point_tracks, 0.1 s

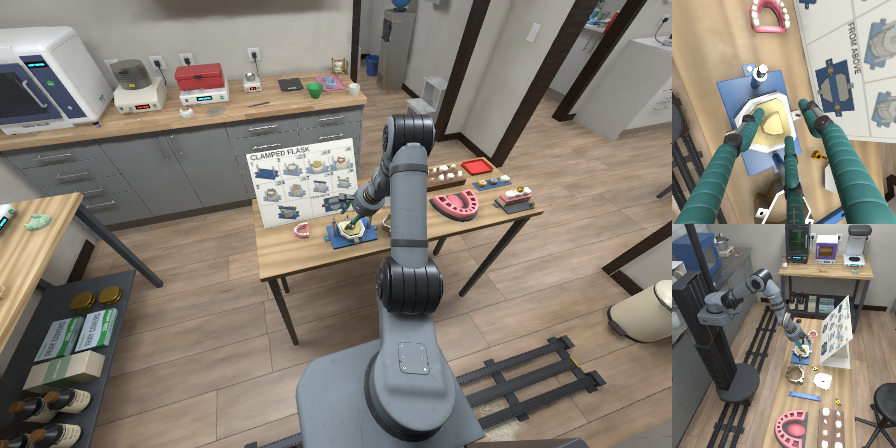R 54 -20 1010, -32 36 88, -65 -76 8, 62. Base. Camera 819, 0 -66 -75
0: (361.0, 205.1, 0.905)
1: (355.5, 225.8, 1.007)
2: (341.9, 210.1, 1.013)
base: (0.000, 0.000, 0.000)

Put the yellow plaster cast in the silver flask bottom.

0: (361.7, 198.0, 0.879)
1: (356.0, 220.0, 0.982)
2: (342.1, 203.9, 0.988)
